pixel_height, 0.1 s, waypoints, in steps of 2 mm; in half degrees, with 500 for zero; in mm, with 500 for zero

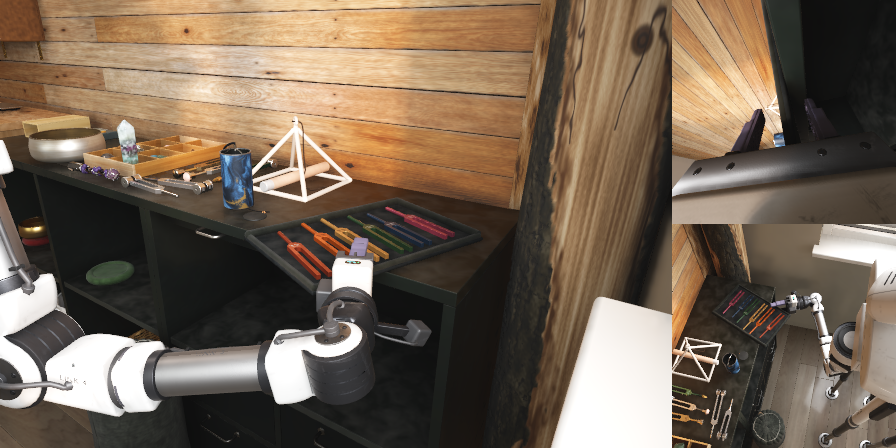R 38 308 611, 14 0 99, 0 100 0, 56. Camera 1118, 0 37 93, 100 -1 0

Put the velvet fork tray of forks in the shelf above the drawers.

R359264405500500500460
